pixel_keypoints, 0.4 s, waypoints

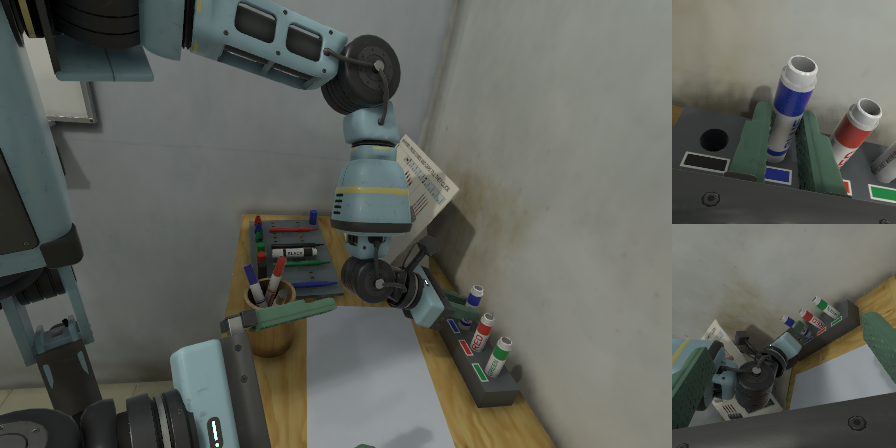R 2 130 299, 83 -9 55, 27 93 -26, 110. L 235 151 639, 89 31 33, 14 50 -85, 20. Base. Camera 503, 11 -87 -49

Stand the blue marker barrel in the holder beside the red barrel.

R350818499 L571612517628642528623630502 B500500500
